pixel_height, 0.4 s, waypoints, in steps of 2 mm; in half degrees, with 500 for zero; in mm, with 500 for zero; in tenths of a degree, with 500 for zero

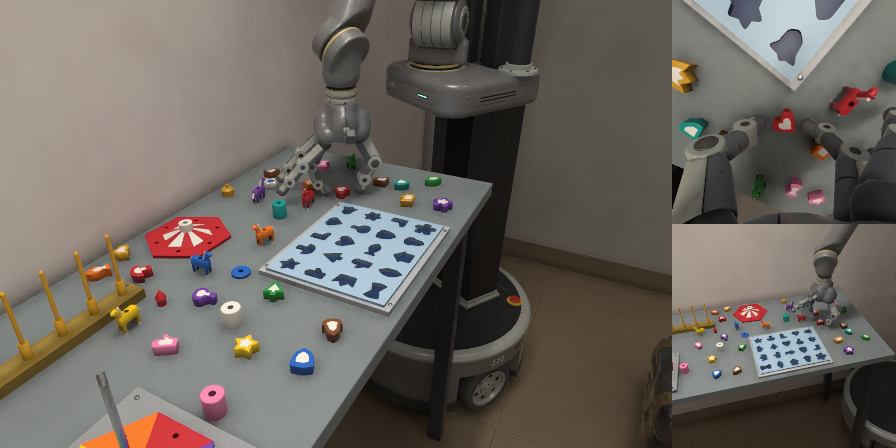R 4 454 974, 0 100 0, -99 0 -11, 46, tips 0 -36 176, 30 124 157, 0 34 178, -30 124 157. Base. Camera 1278, -1 49 87, 100 2 0

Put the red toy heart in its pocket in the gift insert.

R341183413500500500491t500504500i500500500m500495500r500500500
